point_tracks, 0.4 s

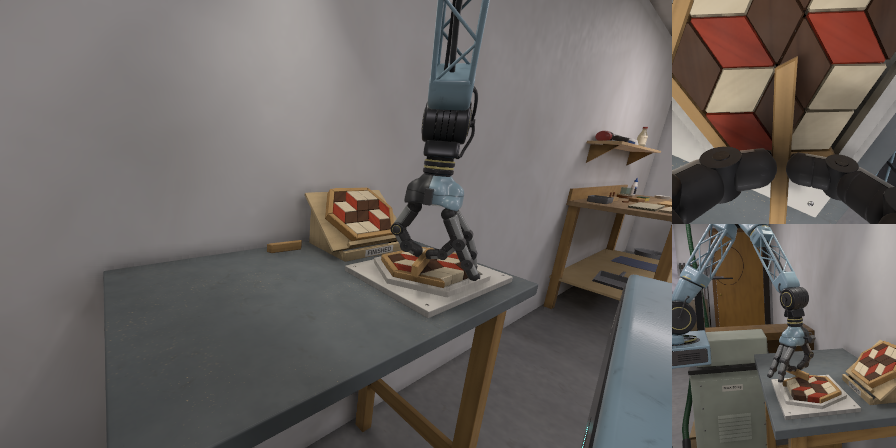R 192 69 667, -8 97 25, 88 19 -44, 6, tips 0 -18 158, 30 95 175, 0 12 160, -30 103 173. Base. Camera 295, 7 -97 -24
0: (432.2, 200.4, 0.637)
1: (417.4, 253.4, 0.673)
2: (429.5, 256.2, 0.661)
3: (0.000, -0.018, 0.158)
4: (0.030, 0.095, 0.175)
5: (0.000, 0.012, 0.160)
6: (-0.030, 0.103, 0.173)
base: (0.000, 0.000, 0.000)

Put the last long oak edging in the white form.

0: (470.5, 205.4, 0.641)
1: (456.6, 257.8, 0.679)
2: (465.2, 260.7, 0.664)
3: (0.000, -0.013, 0.156)
4: (0.030, 0.095, 0.176)
5: (0.000, 0.005, 0.156)
6: (-0.030, 0.108, 0.170)
